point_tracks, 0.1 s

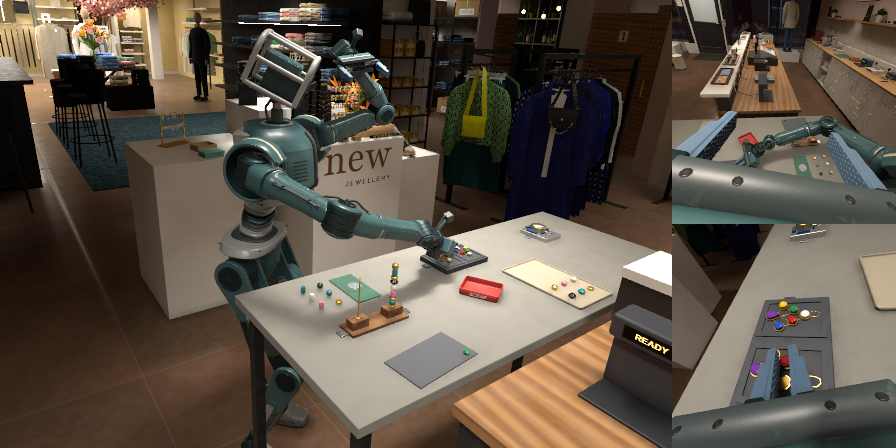R 357 87 1581, 52 29 80, 77 26 -59, 13. L 98 -451 1508, 37 60 -70, -93 22 -30, 110. Base. Camera 697, 3 -93 -37
0: (433.2, 240.5, 1.485)
1: (442.2, 248.9, 1.591)
2: (451.4, 251.8, 1.572)
10: (351.6, 60.2, 1.592)
11: (347.6, 77.8, 1.488)
12: (386.4, 72.1, 1.527)
base: (0.000, 0.000, 0.000)

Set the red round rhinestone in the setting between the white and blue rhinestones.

0: (433.0, 241.6, 1.487)
1: (443.0, 250.2, 1.591)
2: (450.3, 252.6, 1.576)
